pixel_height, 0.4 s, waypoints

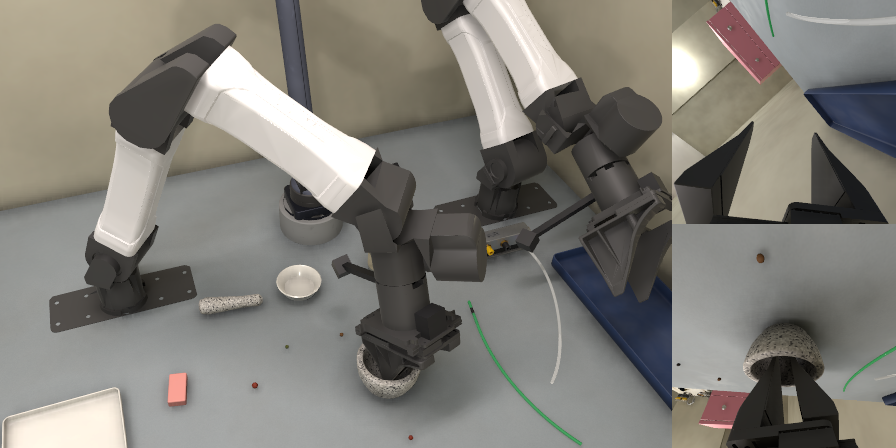R 72 685 485, 17 92 -34, 76 10 65, 15. L 361 602 546, 25 32 -91, 70 59 40, 75. Camera 711, 0 67 74, 100 -1 0

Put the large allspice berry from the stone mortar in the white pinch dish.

R391368026500500499493 L627289109
